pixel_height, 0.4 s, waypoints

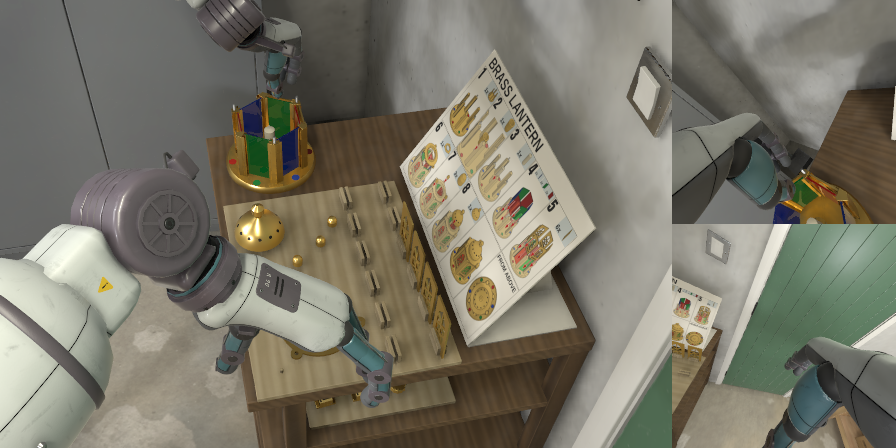R -23 680 405, 0 100 -1, 99 0 -13, 119, tips 21 -14 152, 30 130 154, 6 130 155. L -81 950 1180, 3 100 4, -38 5 -92, 22, tips 21 -37 153, 30 -80 155, 6 -80 155. Base. Camera 1109, 1 75 66, 100 -2 0

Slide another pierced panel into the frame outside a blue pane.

R299369428t500500500m500500500 L332124161500546500501t500501501i500500500m500500500 B500500500
